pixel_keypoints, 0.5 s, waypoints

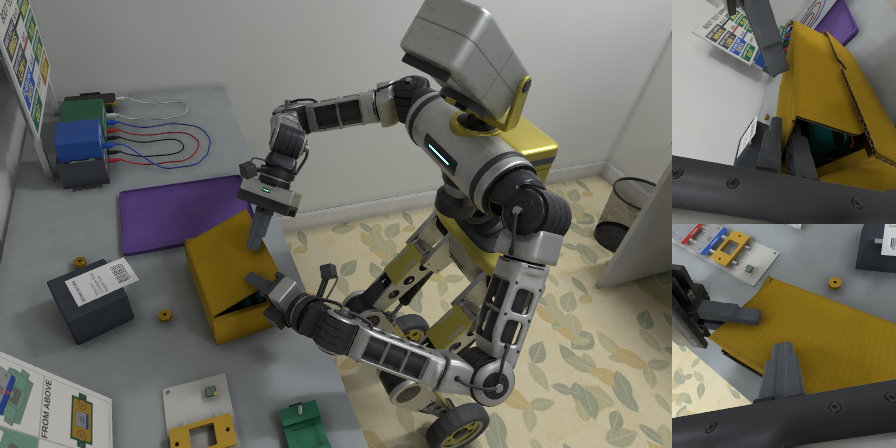R -161 38 974, -33 94 5, -90 -33 29, 0. L -154 108 940, -74 -34 59, 28 64 72, 7. Base. Camera 817, 7 -75 -66

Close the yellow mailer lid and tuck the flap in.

R437443502423532501412525503 L462626500423593506414575495 B500500500
